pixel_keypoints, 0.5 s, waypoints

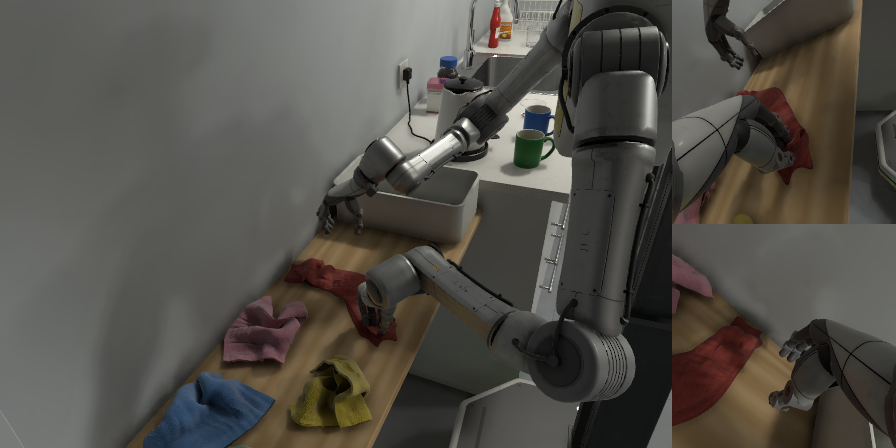R 16 13 1327, 7 84 54, -95 -11 30, 59, tips 12 13 134, 25 88 136, 6 89 135, -11 89 132. L 98 218 1129, 6 84 54, 26 50 -82, 13, tips 16 -36 134, 25 -66 135, 6 -65 135, -11 -65 132. Camera 818, -6 -84 -54

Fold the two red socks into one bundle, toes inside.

R502445500521509499490504501t500500500i500500500m500500500r500500500 L542582506544650510541641500t504466486i498520493m500510496r500506500
